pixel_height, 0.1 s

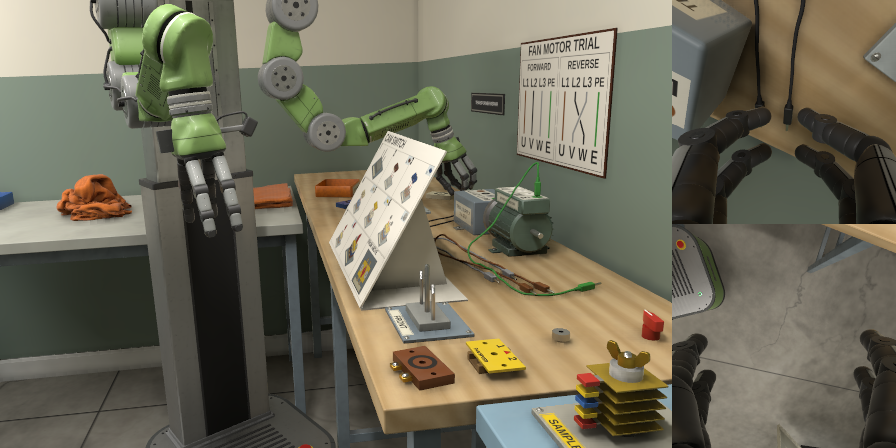R -190 186 812, 9 100 -3, 42 -7 -90, 126, tips 18 -74 147, 18 74 147, -18 74 147, -18 -74 147. L 339 303 1582, 34 94 8, -58 14 80, 22, tips 19 19 146, 18 -19 146, -18 -19 146, -18 18 146. Base. Camera 381, -1 24 97, 100 4 0

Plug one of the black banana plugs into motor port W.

R210217195500500500500r500500500 L459190070501502503499t500500500m500500500r500500500 B500500500
